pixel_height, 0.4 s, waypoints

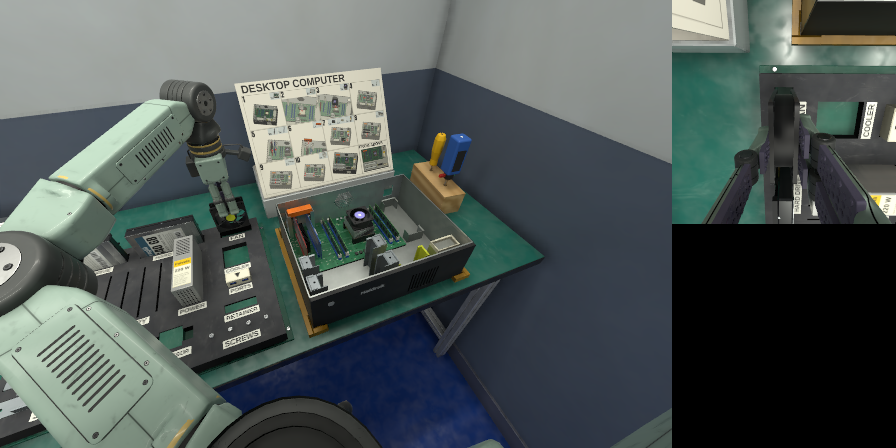R -270 421 507, 0 100 0, 37 0 -93, 23. Base. Camera 513, 0 69 72, 100 0 0

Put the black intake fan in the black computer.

R242185158500499499487 B499501500
